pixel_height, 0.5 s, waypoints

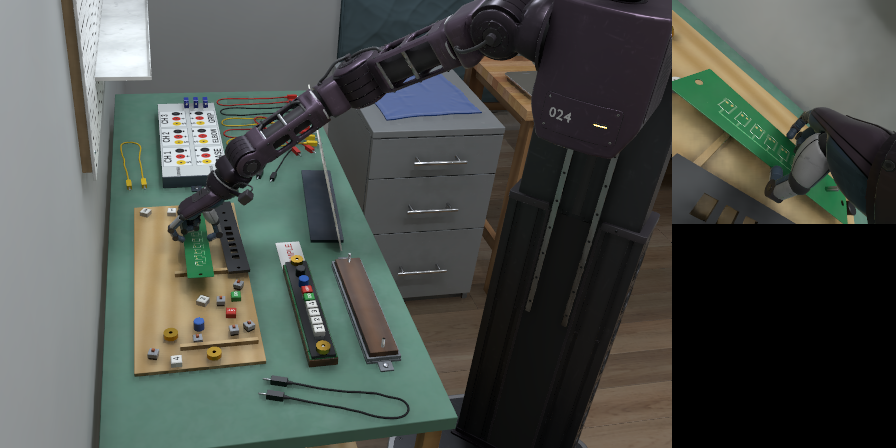R -213 858 1233, 1 100 -4, -98 0 -22, 27, tips 13 13 91, 14 67 91, 5 37 56, -8 34 50, -18 34 45. Base. Camera 896, 4 54 84, 100 -7 0

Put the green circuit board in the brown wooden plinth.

R228248082502500500485t500504499i500497499m500500500r500500501l500500500 B500500500
